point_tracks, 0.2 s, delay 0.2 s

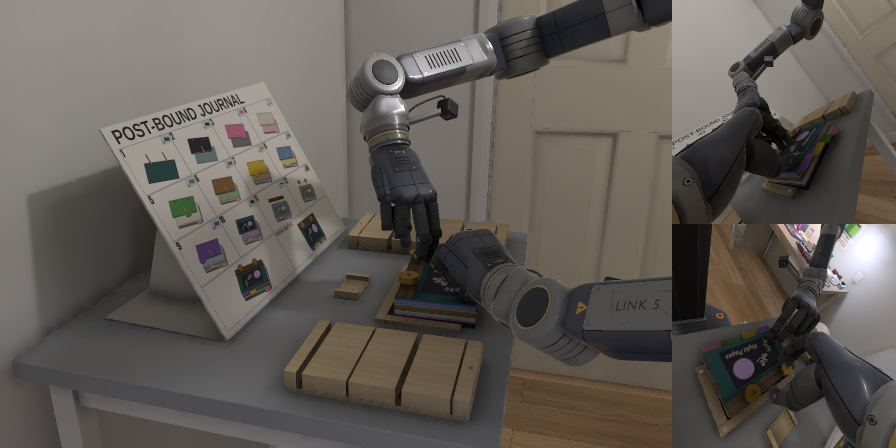R 108 31 883, 3 94 35, 27 33 -91, 42, tips 14 18 124, 24 75 125, 7 76 125, -10 40 66, -22 39 59. L 164 75 829, -17 42 89, 21 90 -39, 11, tips 15 -34 124, 23 -61 125, 6 -60 125, -10 -40 66, -21 -39 60. Base. Camera 414, -3 -94 -34
0: (414.1, 160.8, 0.842)
1: (404.8, 237.5, 0.911)
2: (421.9, 253.6, 0.855)
3: (0.014, 0.018, 0.124)
4: (0.024, 0.075, 0.125)
5: (0.007, 0.076, 0.125)
6: (-0.010, 0.040, 0.066)
7: (-0.022, 0.039, 0.059)
10: (498.5, 244.2, 0.722)
11: (465.4, 291.9, 0.823)
12: (458.6, 269.5, 0.835)
13: (0.015, -0.034, 0.124)
14: (0.023, -0.061, 0.125)
15: (0.006, -0.060, 0.125)
16: (-0.010, -0.040, 0.066)
17: (-0.021, -0.039, 0.060)
base: (0.000, 0.000, 0.000)

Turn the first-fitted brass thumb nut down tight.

0: (409.1, 169.3, 0.812)
1: (404.3, 247.8, 0.882)
2: (412.5, 265.9, 0.824)
3: (0.015, 0.018, 0.124)
7: (-0.021, 0.039, 0.059)
10: (495.9, 250.8, 0.725)
11: (466.0, 307.8, 0.820)
12: (453.5, 267.6, 0.843)
13: (0.011, -0.010, 0.126)
14: (0.024, -0.060, 0.126)
15: (0.006, -0.061, 0.126)
